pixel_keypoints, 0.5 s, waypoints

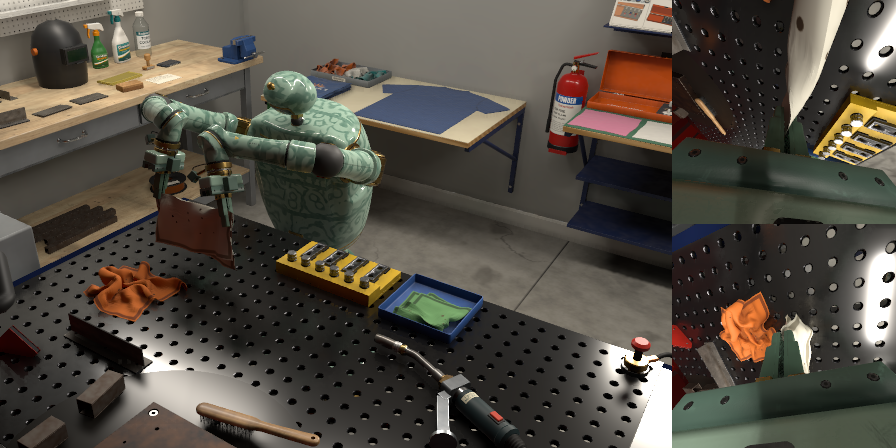R -488 -83 1931, -22 93 28, 51 -13 85, 3. L -280 -5 1807, 15 99 2, 63 -11 77, 3. Base. Camera 1026, 1 -88 -47

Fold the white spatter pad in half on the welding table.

R331403503316464499324464503 L384442504393510502384511498 B500500500
